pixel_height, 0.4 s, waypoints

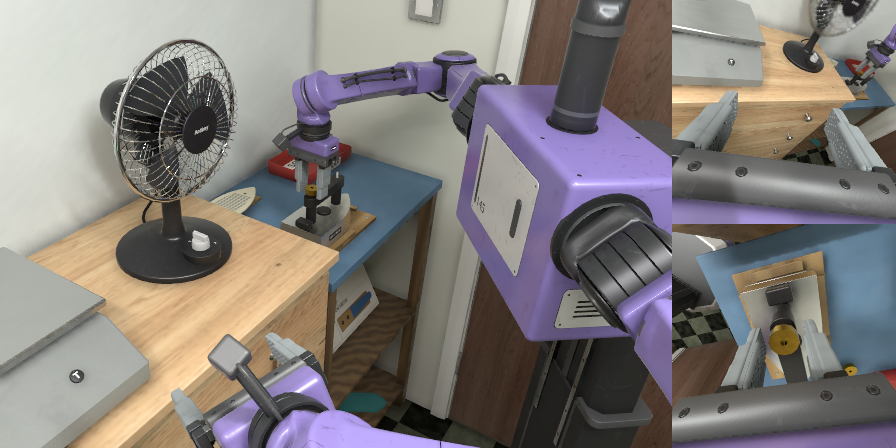R -16 637 1180, 0 100 0, -83 0 56, 42. L -77 455 450, -46 36 81, 80 -22 56, 94. Base. Camera 775, 3 52 85, 100 -5 0

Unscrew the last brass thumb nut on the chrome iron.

R311187139500582500500 L231376321 B500500500
